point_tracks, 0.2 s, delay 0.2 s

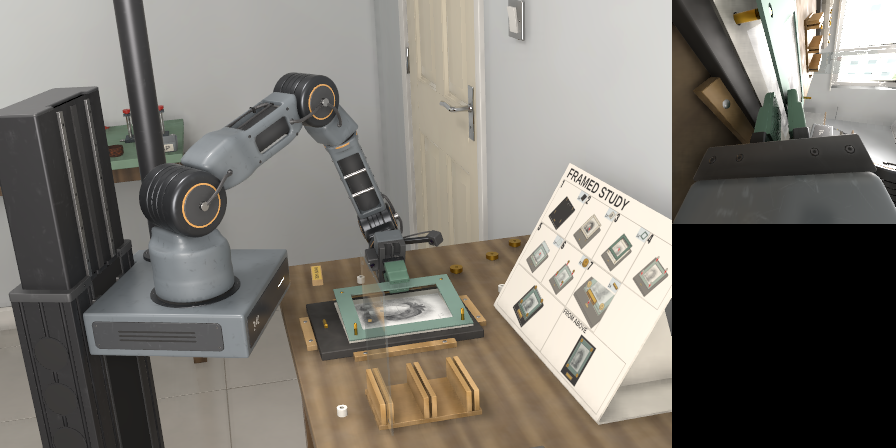R 121 112 1673, 17 61 -78, -3 -79 -62, 12. Base. Camera 711, -8 -94 -33
0: (383.9, 242.4, 1.766)
1: (397.2, 287.2, 1.683)
2: (397.5, 274.7, 1.663)
base: (0.000, 0.000, 0.000)

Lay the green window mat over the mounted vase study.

0: (382.7, 238.5, 1.774)
1: (395.7, 284.7, 1.695)
2: (396.2, 274.2, 1.676)
